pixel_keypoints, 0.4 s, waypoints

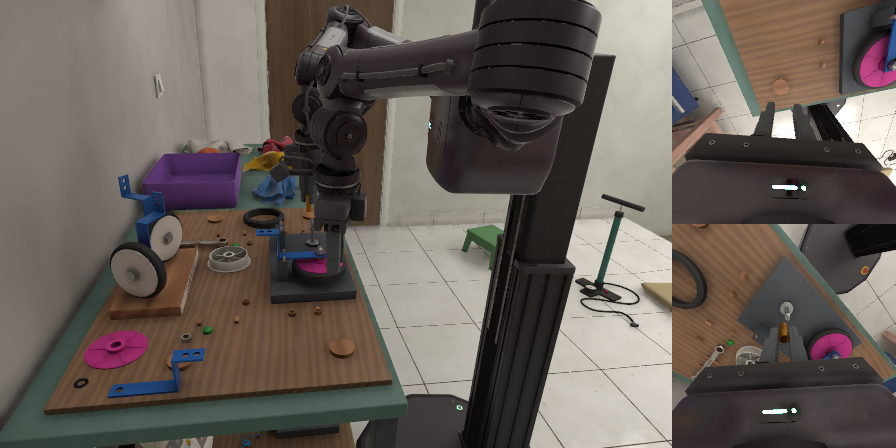R -63 -63 1074, -2 92 40, 82 24 -51, 14. L -1 58 734, -2 92 40, 17 -39 90, 26. Base. Camera 531, 2 -92 -40

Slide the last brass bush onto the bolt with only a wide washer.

R474386501470459499478462503 L500447500
